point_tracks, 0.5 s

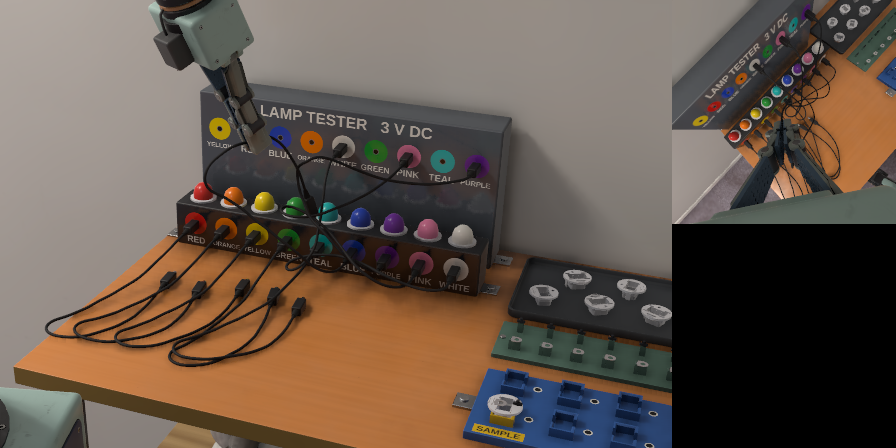R -95 -104 1185, 32 72 62, 61 35 -71, 2. Camera 610, 2 -91 -42
0: (211.7, 47.8, 1.111)
1: (247.3, 130.7, 1.193)
2: (257.6, 136.0, 1.178)

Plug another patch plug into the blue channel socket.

0: (205.7, 19.1, 1.077)
1: (238.6, 105.8, 1.161)
2: (250.3, 110.0, 1.149)
